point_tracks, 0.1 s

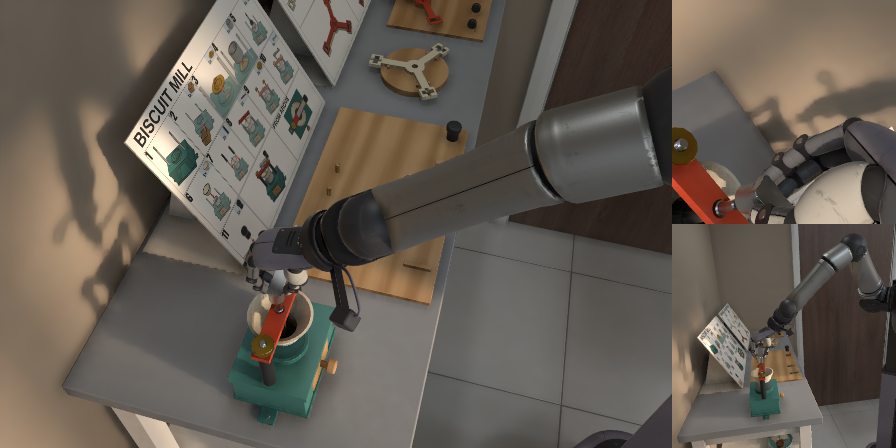R -72 74 810, -7 51 86, -96 -27 8, 14, tips 13 26 104, 20 52 105, 4 52 105, -9 36 47. Base. Camera 893, -1 -61 -79
0: (275.5, 235.4, 0.707)
1: (289.1, 288.1, 0.809)
2: (262.6, 280.5, 0.811)
3: (0.013, 0.026, 0.104)
4: (0.020, 0.052, 0.105)
5: (0.004, 0.052, 0.105)
6: (-0.009, 0.036, 0.047)
base: (0.000, 0.000, 0.000)

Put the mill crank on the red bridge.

0: (275.2, 235.1, 0.709)
1: (284.1, 286.9, 0.810)
2: (268.1, 282.4, 0.812)
3: (0.016, 0.053, 0.092)
4: (0.018, 0.039, 0.100)
5: (0.005, 0.040, 0.099)
